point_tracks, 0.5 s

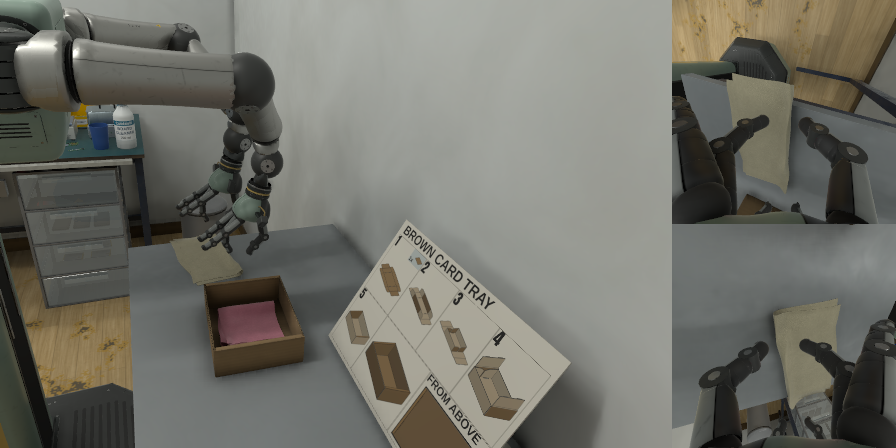R -242 61 1181, -34 89 31, -82 -11 -56, 35, tips 0 -27 145, 23 97 134, 0 26 147, -23 96 135. L -339 -19 1322, -33 89 33, 82 10 56, 34, tips 0 27 145, 23 -101 130, 0 -25 147, -23 -102 130. Base. Camera 670, 8 -89 -45
0: (252.7, 204.2, 1.143)
1: (249.4, 247.8, 1.196)
2: (229.0, 246.0, 1.165)
3: (0.000, -0.027, 0.145)
4: (0.023, 0.097, 0.134)
5: (0.000, 0.026, 0.147)
6: (-0.023, 0.096, 0.135)
10: (226.0, 177.5, 1.282)
11: (224.3, 217.5, 1.337)
12: (205.8, 215.3, 1.307)
13: (0.000, 0.027, 0.145)
14: (0.023, -0.101, 0.130)
15: (0.000, -0.025, 0.147)
16: (-0.023, -0.102, 0.130)
base: (0.000, 0.000, 0.000)

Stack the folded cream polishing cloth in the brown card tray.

0: (239.4, 182.4, 1.103)
1: (247.0, 227.2, 1.167)
2: (221.3, 228.5, 1.135)
3: (0.000, -0.032, 0.145)
4: (0.023, 0.101, 0.131)
5: (0.000, 0.031, 0.147)
6: (-0.023, 0.100, 0.131)
10: (216.0, 157.2, 1.246)
11: (224.4, 198.1, 1.311)
12: (201.1, 198.8, 1.279)
13: (0.000, 0.032, 0.145)
14: (0.023, -0.103, 0.129)
15: (0.000, -0.031, 0.147)
